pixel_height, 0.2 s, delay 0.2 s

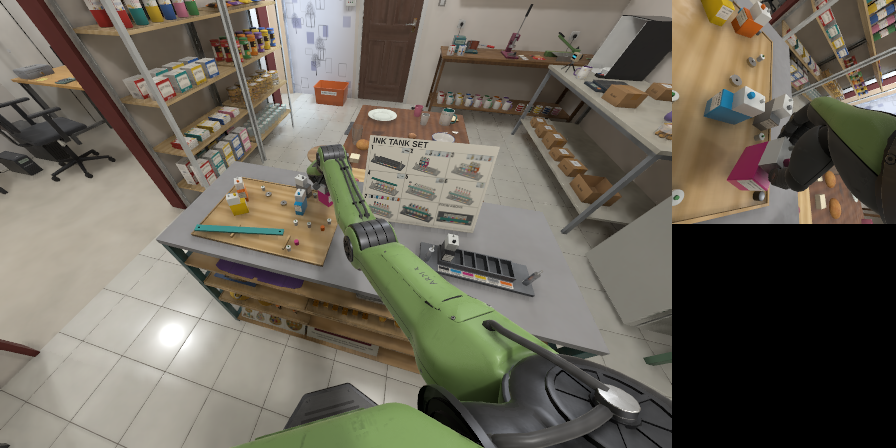R -46 524 655, 26 93 27, -72 0 69, 36, tips 15 22 124, 23 73 125, 6 73 125, -10 42 56. Base. Camera 643, 0 75 66, 100 0 0

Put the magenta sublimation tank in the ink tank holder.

R339178167488523505485t501524493i499488497m500490497r500500500
